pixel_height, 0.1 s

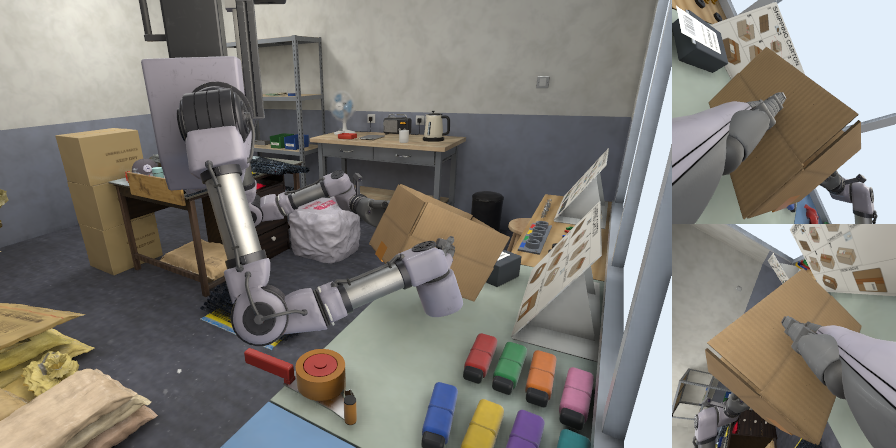R 173 389 876, -48 -9 87, 81 33 48, 29, tips 56 104 74, 30 143 97, 5 152 103, -20 145 98, -44 122 85. L 121 389 1093, -2 -9 -100, -94 -33 5, 30, tips 55 -104 74, 30 -143 97, 5 -154 101, -20 -145 98, -44 -122 86. Base. Camera 646, -1 35 94, 100 3 0

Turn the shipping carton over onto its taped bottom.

R414245258501499500499i500500501m500498503r500500500l500500500 L382215258499502500498t500499500i500500500m500504505r500500500l500501500 B500500500
